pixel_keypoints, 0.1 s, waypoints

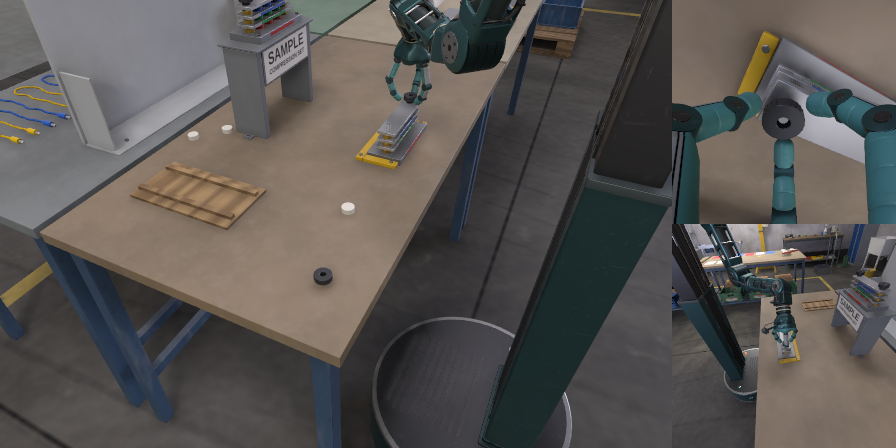R 192 -334 1219, 2 76 65, -47 57 -67, 42, tips 0 -29 152, 25 15 152, -25 14 152. Base. Camera 1442, -2 -76 -65

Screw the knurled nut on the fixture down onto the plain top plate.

R577237500574300500572314501t500500501i500500500m500500500 B500500500
